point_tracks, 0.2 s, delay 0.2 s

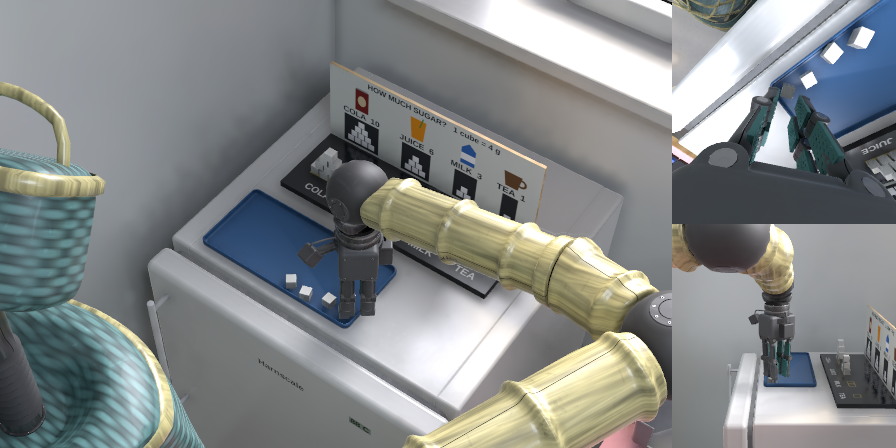R 32 108 1668, 1 65 76, -1 -76 65, 24. Base. Camera 2236, 0 -65 -76
0: (356.8, 244.4, 1.577)
1: (356.7, 307.5, 1.654)
2: (355.9, 284.0, 1.682)
base: (0.000, 0.000, 0.000)

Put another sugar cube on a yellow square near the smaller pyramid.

0: (356.9, 249.2, 1.585)
1: (356.7, 312.0, 1.661)
2: (356.0, 288.6, 1.690)
